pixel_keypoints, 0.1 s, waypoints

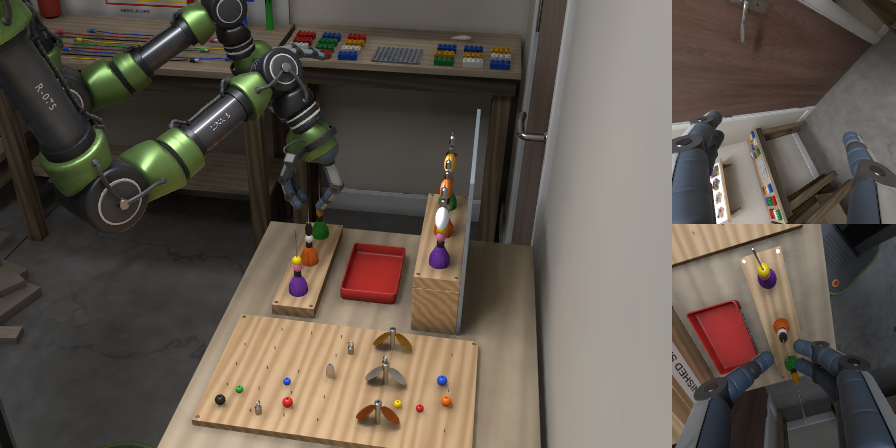R -45 -41 1353, -5 83 55, -93 -24 27, 21, tips 0 -20 146, 12 19 147, -12 19 146. L -74 -286 1578, 77 29 57, -51 82 26, 126, tips 0 75 145, 12 -74 147, -12 -74 147. Base. Camera 826, -1 -85 -53

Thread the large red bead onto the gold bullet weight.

R475347452482447455462440454t500500500i500500500m500500500 L415256499446337500481245500 B500501500
